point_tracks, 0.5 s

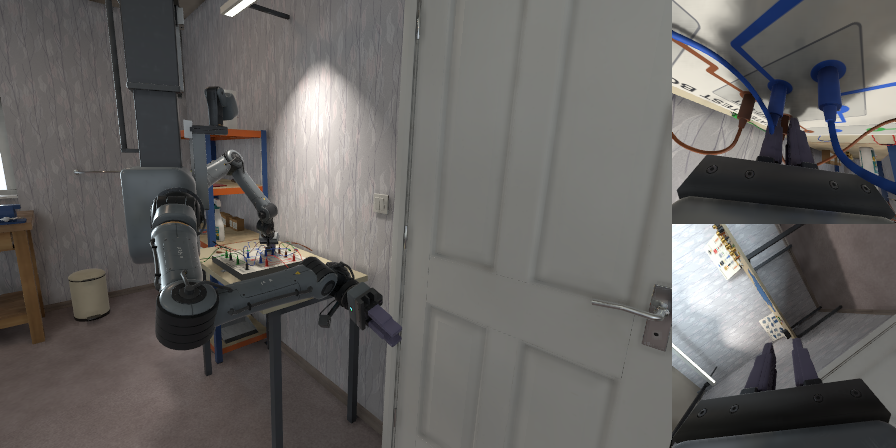R 119 229 701, 60 44 -66, 9 79 61, 25. L -344 127 1819, 1 56 83, -100 -3 3, 11. Base. Camera 1355, 2 -98 -20
0: (355.2, 298.8, 0.780)
1: (392.5, 326.4, 0.687)
2: (392.2, 339.2, 0.715)
10: (267.5, 234.6, 1.720)
11: (268.4, 246.4, 1.820)
12: (274.2, 246.5, 1.819)
base: (0.000, 0.000, 0.000)

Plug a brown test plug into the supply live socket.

0: (355.2, 298.8, 0.781)
1: (392.5, 326.4, 0.687)
2: (392.2, 339.2, 0.715)
10: (267.6, 234.3, 1.720)
11: (267.3, 246.1, 1.820)
12: (275.4, 246.4, 1.819)
